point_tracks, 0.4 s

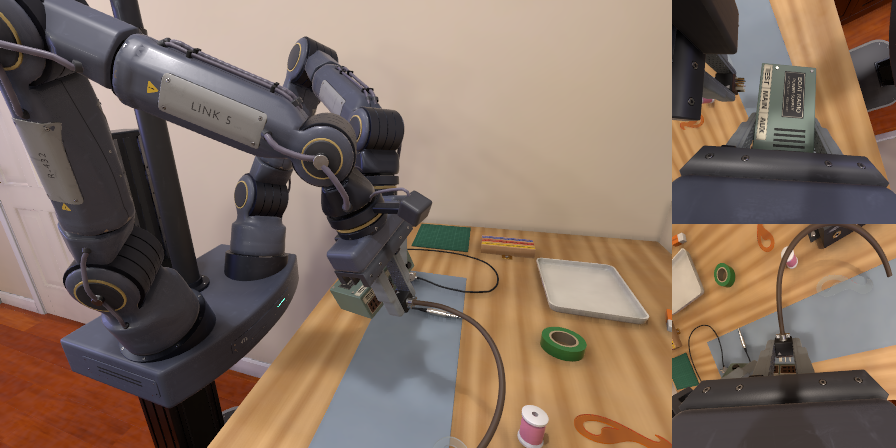R 86 99 466, 44 81 39, -57 59 -58, 24. L 69 77 558, 3 100 6, -64 -3 77, 71. Base. Camera 413, -5 -93 -35
0: (362.5, 224.5, 0.419)
1: (406.1, 285.5, 0.479)
2: (391.0, 308.7, 0.453)
10: (376.1, 196.0, 0.550)
11: (358.3, 267.3, 0.593)
12: (399.8, 274.9, 0.523)
base: (0.000, 0.000, 0.000)

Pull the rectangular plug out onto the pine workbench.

0: (367.1, 224.1, 0.414)
1: (407.1, 291.8, 0.467)
2: (400.2, 302.6, 0.455)
10: (376.4, 194.9, 0.550)
11: (360.2, 266.6, 0.589)
12: (397.2, 273.4, 0.527)
